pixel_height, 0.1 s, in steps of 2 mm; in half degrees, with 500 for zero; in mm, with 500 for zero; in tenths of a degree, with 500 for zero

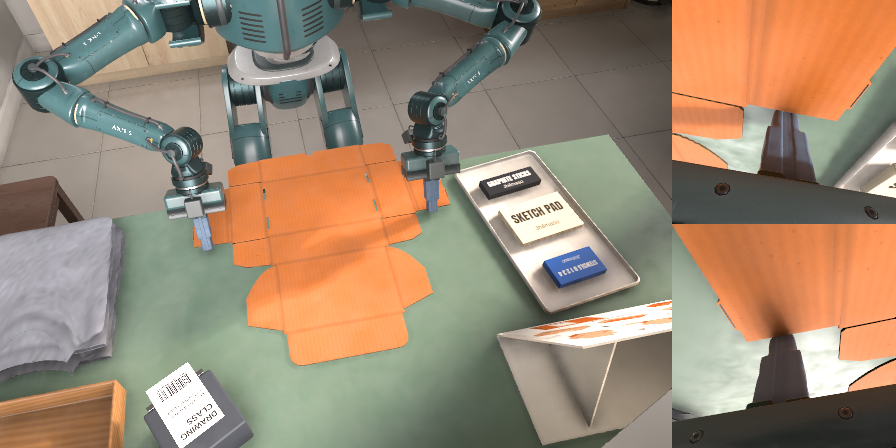R -306 861 644, 8 90 -43, 98 0 18, 0. L 162 860 726, 8 91 -42, 98 0 18, 0. Base. Camera 1617, -4 78 62, 100 5 0

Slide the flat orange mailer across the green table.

R205238378500500499501 L428200378501499500500 B500500500
